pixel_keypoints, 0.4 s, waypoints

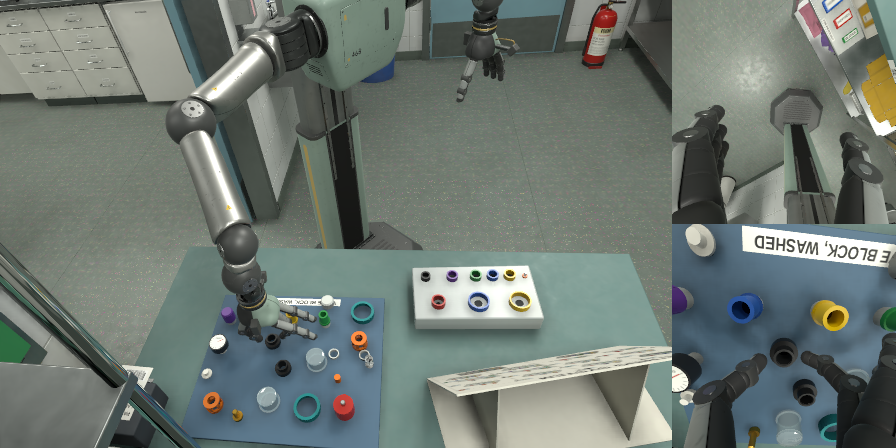R -153 260 1046, 14 69 71, 99 -14 -6, 38, tips 0 -29 145, 23 102 129, 0 27 146, -23 102 129. L 387 -381 1225, 12 69 71, -73 54 -41, 126, tips 0 76 145, 23 -74 147, 0 -74 147, -23 -74 147. Base. Camera 945, -12 -69 -71

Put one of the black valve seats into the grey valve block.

R421623502424667502445663502t500505500i500500500m500495500r500500500 L645226500623308500655274500 B500500500
